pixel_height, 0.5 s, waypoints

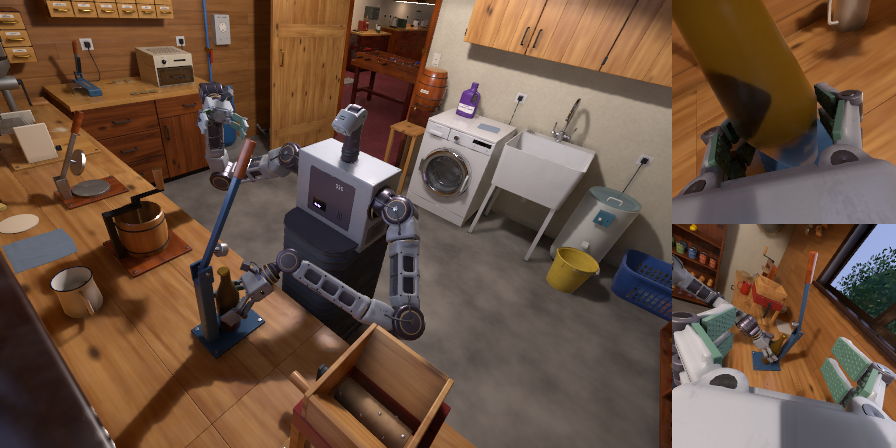R -295 431 1021, 44 19 -88, -85 -23 -47, 112. L -229 811 640, -75 49 -44, -50 0 86, 83. Camera 908, 7 59 80, 99 -12 0

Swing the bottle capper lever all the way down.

R225129477 L246284156509498485513
